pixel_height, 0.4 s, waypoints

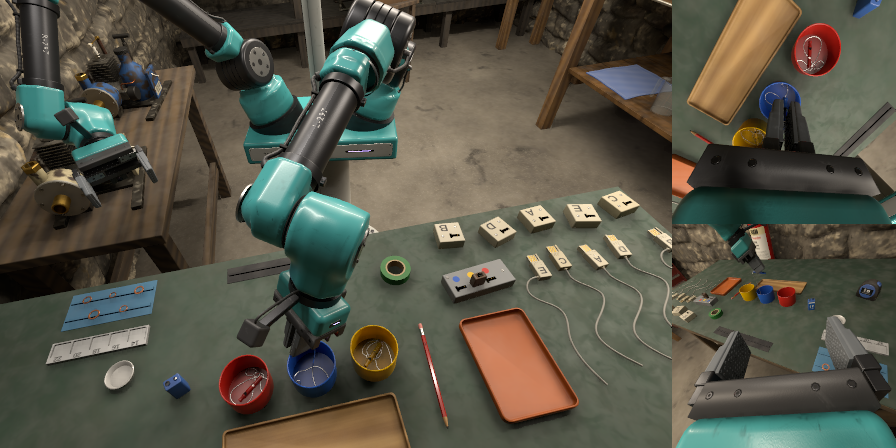R -421 410 501, 60 21 -77, -79 -2 -62, 94. L -83 487 226, -30 92 -24, -62 0 79, 7. Camera 633, -5 73 68, 100 6 0

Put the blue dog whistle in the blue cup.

L305351097504503495494
